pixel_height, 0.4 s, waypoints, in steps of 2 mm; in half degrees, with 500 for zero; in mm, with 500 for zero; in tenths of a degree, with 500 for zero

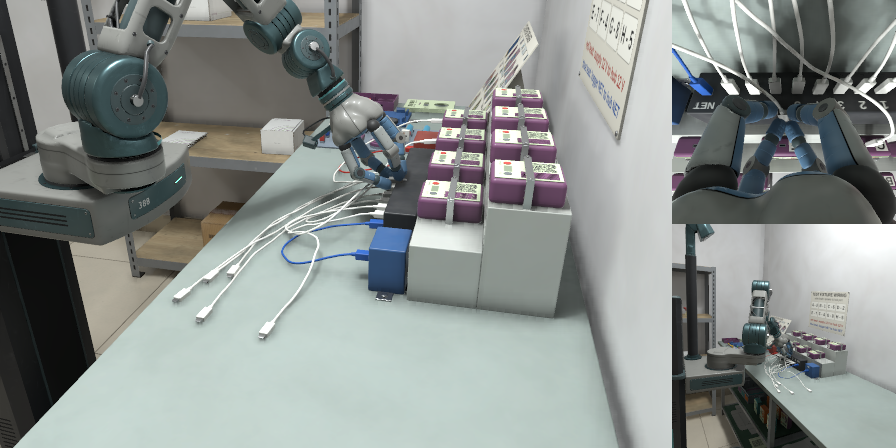R 102 383 1009, 60 79 -14, 71 -44 55, 19, tips 0 -25 158, 19 0 158, 0 13 158, -9 0 159. Base. Camera 1276, 0 44 90, 100 1 0

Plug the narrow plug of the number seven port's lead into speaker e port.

R383168449500500500481t500520490i472500483m500470480r531500478
